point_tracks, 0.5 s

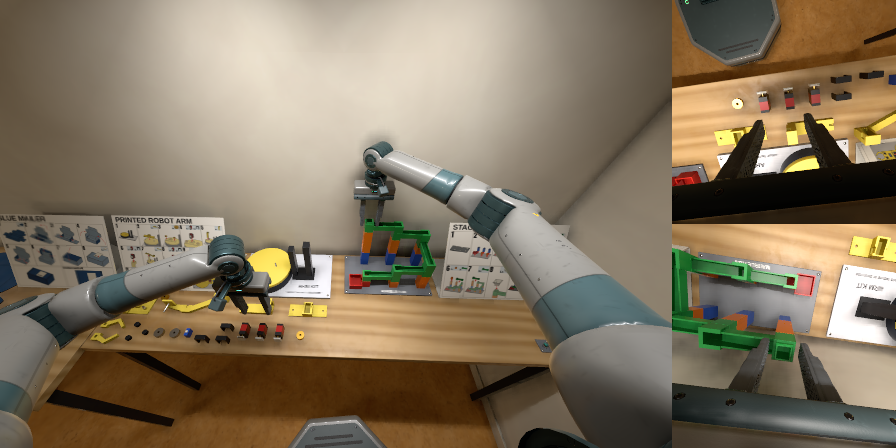R 124 -8 826, 0 73 69, -100 -2 3, 45. L -237 255 669, 0 72 69, -100 -2 2, 60. Base. Camera 814, 0 -72 -69
0: (372.1, 194.3, 0.744)
1: (377.3, 221.0, 0.825)
2: (359.6, 220.6, 0.827)
10: (244.3, 287.1, 0.587)
11: (242.3, 307.9, 0.670)
12: (268.9, 308.6, 0.669)
base: (0.000, 0.000, 0.000)

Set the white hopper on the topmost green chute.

0: (377.4, 187.8, 0.720)
1: (382.1, 215.9, 0.802)
2: (363.9, 215.4, 0.803)
